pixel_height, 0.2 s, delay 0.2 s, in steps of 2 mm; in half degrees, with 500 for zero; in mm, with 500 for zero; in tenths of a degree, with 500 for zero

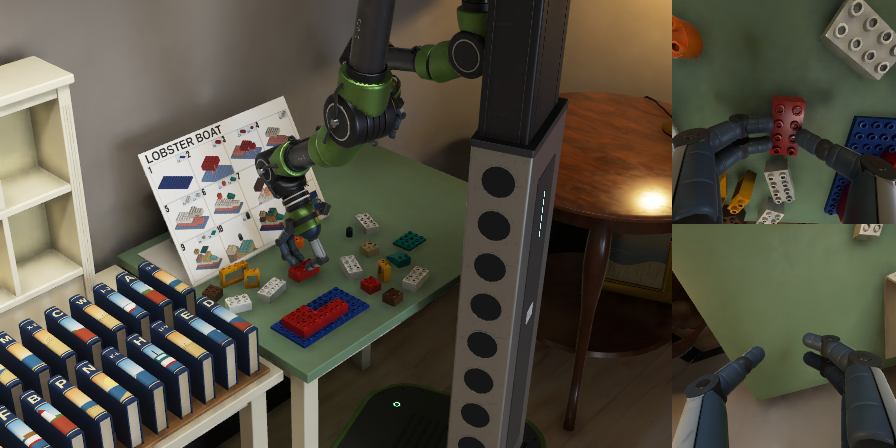R 119 1091 2244, 0 100 0, -85 0 -53, 42, tips 0 -30 146, 12 29 147, -12 29 147. L -64 1203 1827, 0 100 0, 71 0 -71, 21, tips 0 19 130, 12 -19 131, -12 -19 131. Base. Camera 1967, 0 51 86, 100 -1 0

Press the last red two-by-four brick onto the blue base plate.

R381134438500500500501t500500499i500500501m500500501 L303254401500500500485t500493497i500505498m500505498 B500500500
